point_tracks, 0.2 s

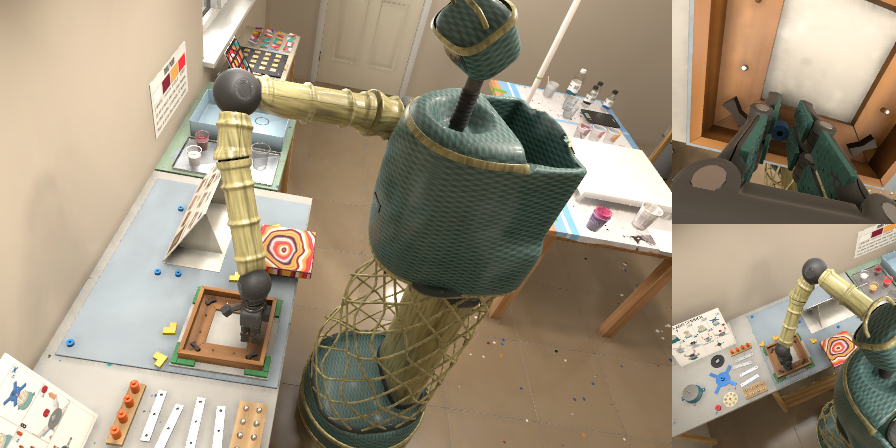R -249 321 1370, -17 71 68, 8 -68 73, 18. Base. Camera 2067, 16 -71 -68
0: (251.8, 308.5, 1.288)
1: (248.5, 338.3, 1.356)
2: (251.3, 327.1, 1.384)
base: (0.000, 0.000, 0.000)

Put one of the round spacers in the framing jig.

0: (251.1, 310.3, 1.292)
1: (248.8, 337.1, 1.367)
2: (250.3, 331.3, 1.381)
